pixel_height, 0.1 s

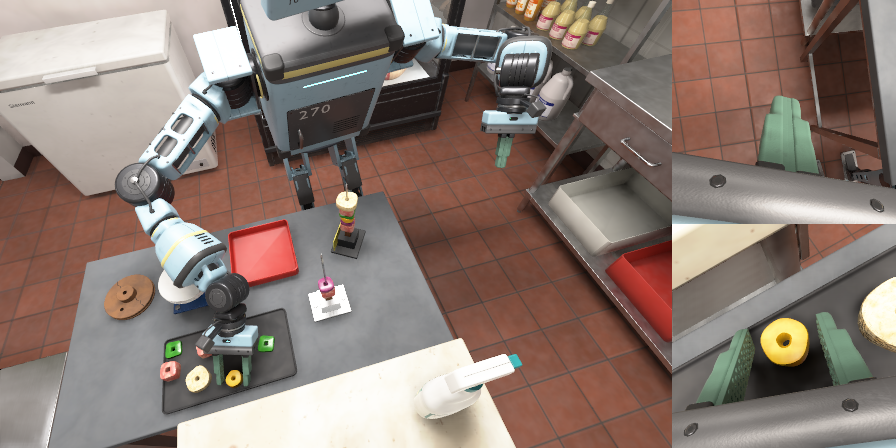R -275 802 146, -3 71 -70, -100 0 5, 51. L 383 594 599, -3 86 -51, -100 1 8, 0. Base. Camera 824, -4 81 58, 100 5 0

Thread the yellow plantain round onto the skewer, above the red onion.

R233378023500500499483 L500161231500500500501 B500500500
